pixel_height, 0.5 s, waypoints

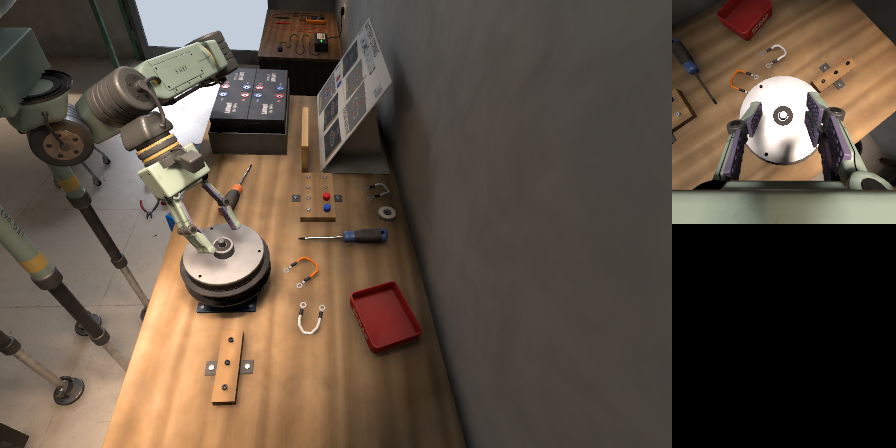R -173 483 420, 49 81 -32, -55 0 -84, 56. Camera 636, 5 73 68, 100 -7 0

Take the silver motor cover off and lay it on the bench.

R219239130501500500500
